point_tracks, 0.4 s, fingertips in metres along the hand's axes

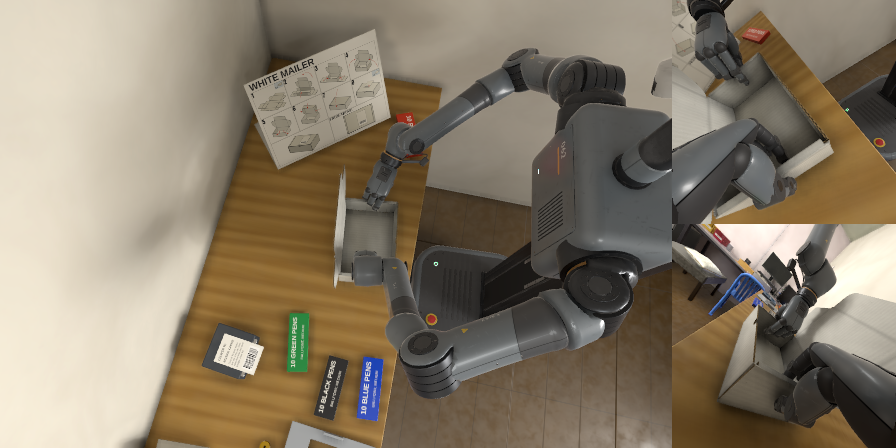R 116 -61 1353, -24 53 81, -40 71 -58, 0, tips 15 37 123, 24 54 124, 6 46 64, -14 43 57. L 93 155 1294, -1 63 78, -4 77 -63, 1, tips 16 -31 123, 24 -52 121, 6 -45 64, -14 -43 57. Base. Camera 1309, -1 -33 -94
0: (386.2, 178.6, 1.255)
1: (374.3, 200.6, 1.359)
2: (371.9, 205.1, 1.347)
3 thumb: (0.015, 0.037, 0.123)
4 index: (0.024, 0.054, 0.124)
5 middle: (0.006, 0.046, 0.064)
6 ring: (-0.014, 0.043, 0.057)
10: (369.9, 252.5, 1.201)
11: (366.9, 279.6, 1.288)
12: (366.8, 273.3, 1.301)
13 thumb: (0.016, -0.031, 0.123)
14 index: (0.024, -0.052, 0.121)
15 middle: (0.006, -0.045, 0.064)
16 ring: (-0.014, -0.043, 0.057)
base: (0.000, 0.000, 0.000)

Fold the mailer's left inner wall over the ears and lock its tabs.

0: (371.4, 174.9, 1.262)
1: (360.4, 196.7, 1.366)
2: (357.7, 201.0, 1.354)
3 thumb: (0.019, 0.058, 0.114)
4 index: (0.023, 0.036, 0.114)
5 middle: (0.006, 0.045, 0.064)
10: (349.8, 245.7, 1.211)
11: (346.8, 272.8, 1.297)
12: (347.4, 267.1, 1.310)
13 thumb: (0.018, -0.038, 0.121)
14 index: (0.024, -0.048, 0.120)
16 ring: (-0.013, -0.043, 0.058)
